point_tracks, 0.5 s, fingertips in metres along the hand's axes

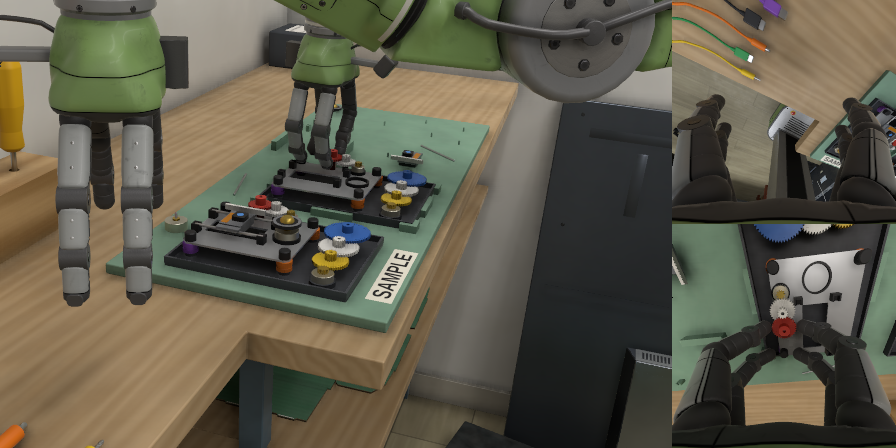R -20 -94 1021, -7 92 39, -37 34 -86, 27, tips 18 -21 147, 18 22 146, -18 18 146, -18 -18 145. L -149 6 546, -6 91 40, -15 -40 90, 126, tips 18 74 147, 18 -74 147, -18 -74 147, -18 74 147. Base. Camera 374, 6 -92 -40
0: (325.7, 57.0, 0.975)
1: (326.4, 145.4, 1.042)
2: (312.3, 154.8, 1.001)
3 thumb: (0.018, -0.021, 0.147)
4 index: (0.018, 0.022, 0.146)
5 middle: (-0.018, 0.018, 0.146)
6 ring: (-0.018, -0.018, 0.145)
10: (108.2, 57.7, 0.498)
11: (127.6, 192.2, 0.612)
12: (106.6, 281.2, 0.480)
13 thumb: (0.018, 0.074, 0.147)
14 index: (0.018, -0.074, 0.147)
15 middle: (-0.018, -0.074, 0.147)
16 ring: (-0.018, 0.074, 0.147)
base: (0.000, 0.000, 0.000)

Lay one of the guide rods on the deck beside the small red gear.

0: (297.4, 36.6, 0.938)
1: (294.3, 130.3, 1.000)
2: (285.3, 136.8, 0.972)
3 thumb: (0.018, -0.014, 0.146)
4 index: (0.018, 0.014, 0.146)
5 middle: (-0.018, 0.013, 0.146)
6 ring: (-0.018, -0.013, 0.146)
10: (108.7, 57.3, 0.498)
11: (128.0, 191.9, 0.612)
12: (107.2, 280.8, 0.480)
